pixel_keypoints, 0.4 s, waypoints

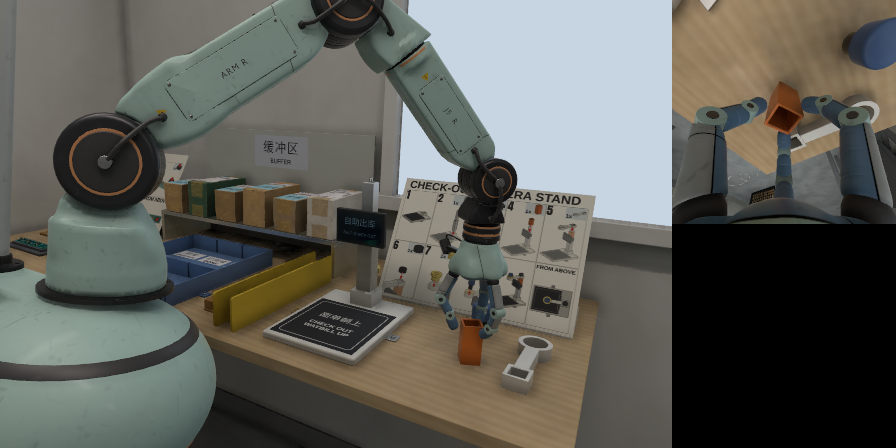R 236 172 828, -3 97 23, 100 5 -8, 45, tips 0 -31 146, 27 16 147, -26 15 147. Base. Camera 420, 3 -97 -23

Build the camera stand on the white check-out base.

R640552502619649501648653502t500507499i491495498m509495498 B500500500
